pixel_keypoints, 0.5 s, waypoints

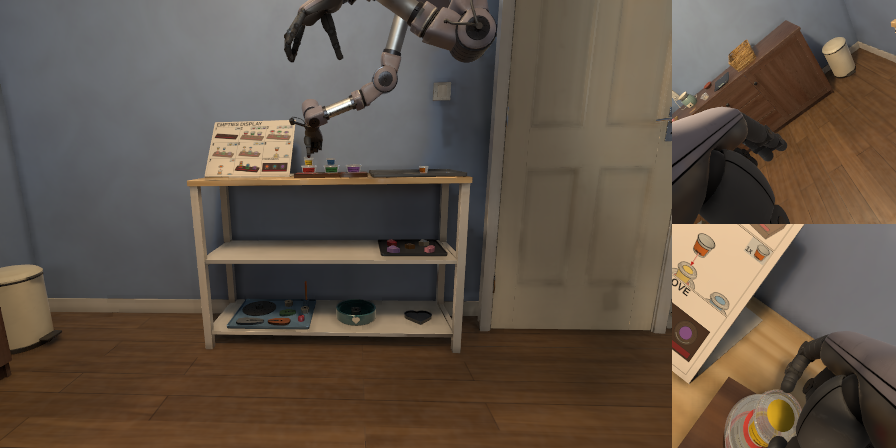R -120 -296 1595, -4 98 19, 6 -19 98, 24, tips 14 20 109, 23 74 110, 5 45 63, -12 43 56, -28 40 51. L -50 -408 859, 2 98 20, 100 -1 -3, 96, tips 15 12 123, 26 -105 124, 5 -106 125, -16 -106 122, -40 -102 103. Base. Camera 913, -2 -98 -20

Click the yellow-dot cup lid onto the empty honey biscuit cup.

R473362500472403505473402496t504525491i498477489m500500500r500500500l500500500 B500500500
